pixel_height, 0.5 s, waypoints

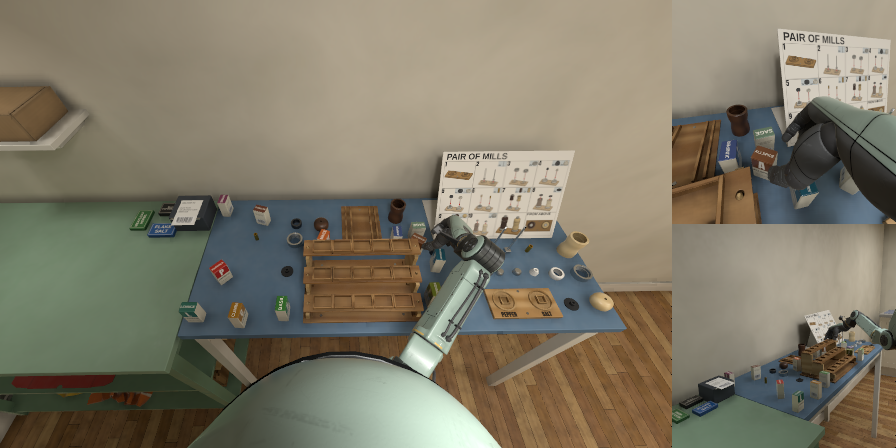R 297 735 553, -38 86 33, 58 -5 82, 31, tips 19 21 149, 20 91 150, 8 52 90, -13 49 80. Base. Head 5 50. Camera 837, 0 77 64, 100 0 0

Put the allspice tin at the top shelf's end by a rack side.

R425237088500500500485t500512500i500489500m500500500r500500500 B500500500
